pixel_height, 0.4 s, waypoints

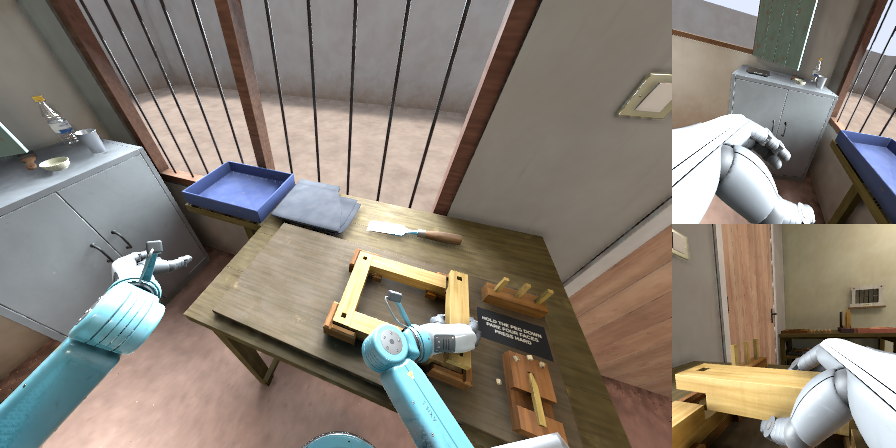R 283 517 228, 55 59 59, 83 -36 -42, 19, tips 15 24 123, 21 62 125, 4 52 123. L -361 386 306, 9 57 81, 99 0 -11, 56, tips 15 -11 124, 21 -82 126, 4 -82 126. Base. Head -9 43. Camera 576, 0 68 73, 100 0 0

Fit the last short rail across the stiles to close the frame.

R455321052500500500485t504529491i498471486m500498499 L169257190t500500500i500500500m500499500 B500500500
